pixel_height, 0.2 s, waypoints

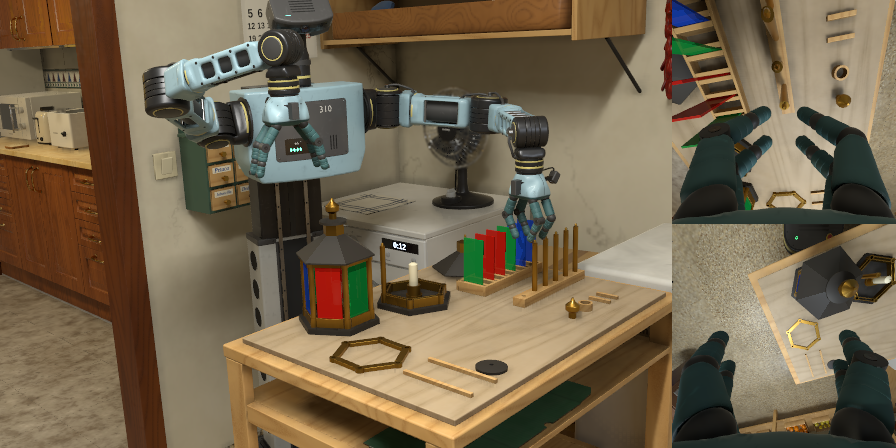R -103 243 1480, 0 100 0, 91 0 42, 112, tips 19 -66 131, 19 66 131, -19 66 131, -19 -66 131. L 396 447 1651, 0 100 0, 56 0 -83, 26, tips 19 21 131, 19 -21 131, -19 -21 131, -19 21 131. Base. Camera 616, -1 24 97, 100 6 0

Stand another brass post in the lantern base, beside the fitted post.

R288165374500500500500 L528238154500500500492t500496500i500505500m500504500r500495500 B500500500
